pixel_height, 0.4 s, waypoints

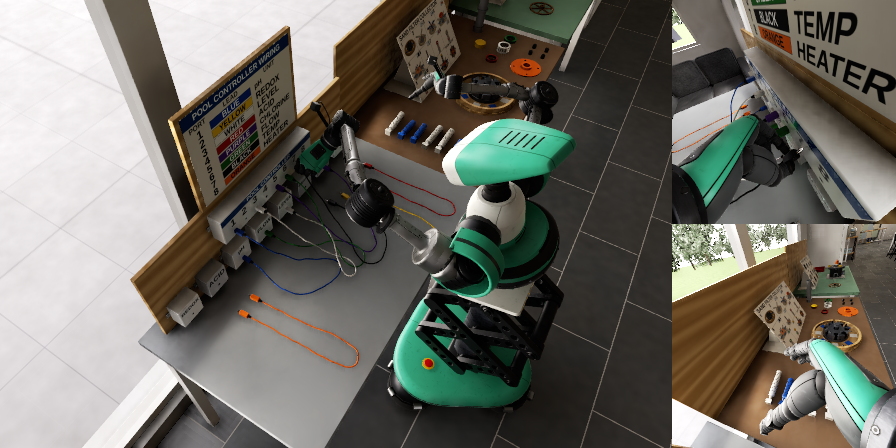R 289 1090 1437, -60 71 36, 52 0 85, 96, tips 15 -12 123, 21 106 124, 4 106 125, -13 107 122, -28 104 102. L -109 1143 1102, -30 91 29, 65 -3 76, 3, tips 15 -34 124, 16 -59 125, 7 -45 64, -10 -43 57, -22 -41 52. Base. Camera 1353, 0 79 61, 100 0 0

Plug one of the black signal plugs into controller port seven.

R418087263t500500500i500500500m500500500r500500500l500500500 L299166210496487503497t503482494i503517494m500500499r500500499l500500500 B500500500
